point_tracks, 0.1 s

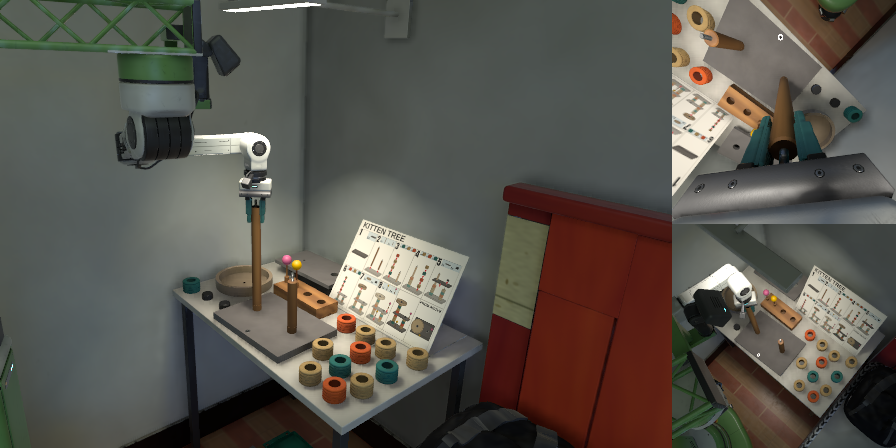R -250 -18 1545, -4 95 31, -100 -2 -5, 29. Base. Camera 1541, 4 -95 -31
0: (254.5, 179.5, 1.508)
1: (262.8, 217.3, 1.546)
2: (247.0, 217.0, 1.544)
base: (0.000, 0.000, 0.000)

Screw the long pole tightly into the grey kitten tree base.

0: (254.6, 180.0, 1.508)
1: (260.6, 218.6, 1.538)
2: (249.4, 216.5, 1.553)
